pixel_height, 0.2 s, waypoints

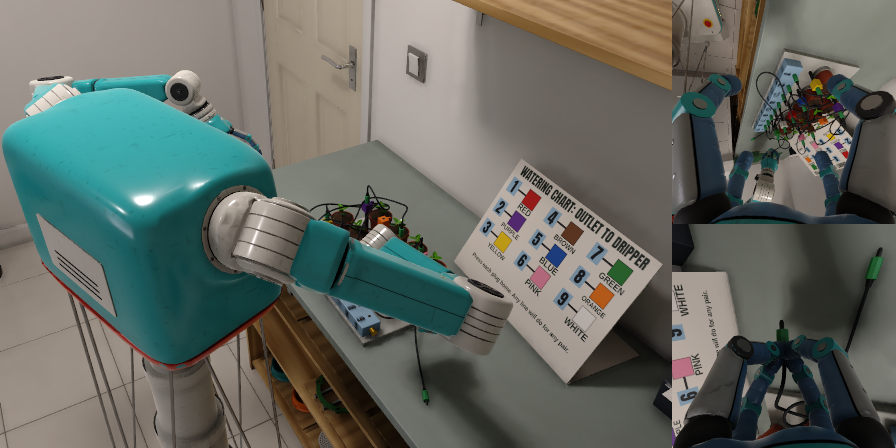R 206 895 886, 60 78 -17, -60 58 56, 0, tips 0 -6 119, 5 0 118, 0 8 121, -10 0 121. L -236 765 1292, 51 84 -16, 1 18 98, 99, tips 0 56 123, 56 0 123, 0 -56 123, -56 0 124. Base. Camera 1003, 0 59 81, 100 0 0

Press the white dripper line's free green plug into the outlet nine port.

R413314119570530492499t500511492i481500487m500475481r525500483 L237163238500500500501t500500500i500500500m500500500r500500500 B499500500
